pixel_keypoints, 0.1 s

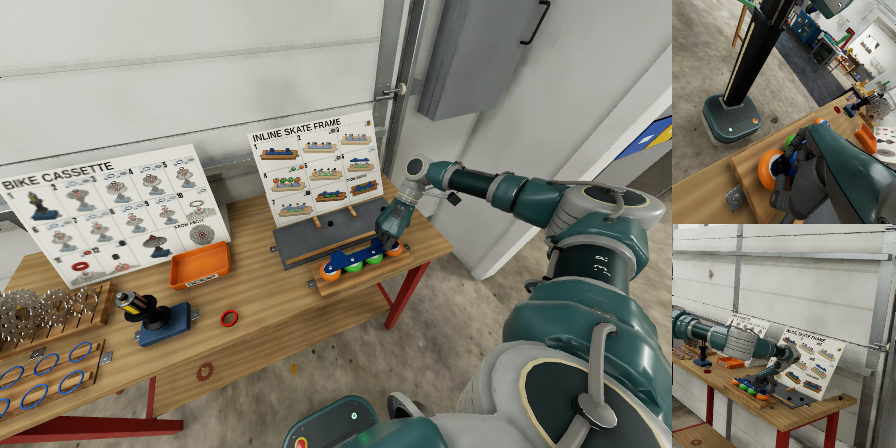R 163 60 658, 0 66 75, -63 59 -52, 13, tips 17 27 106, 17 67 108, 6 43 73, -10 40 65, -22 40 58. Base. Head -23 48. Camera 576, 0 -67 -74

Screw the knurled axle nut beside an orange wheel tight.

R563487499555522506554538490t500500500i499501500m500500500r500500500l500500500 B500500500 E501500
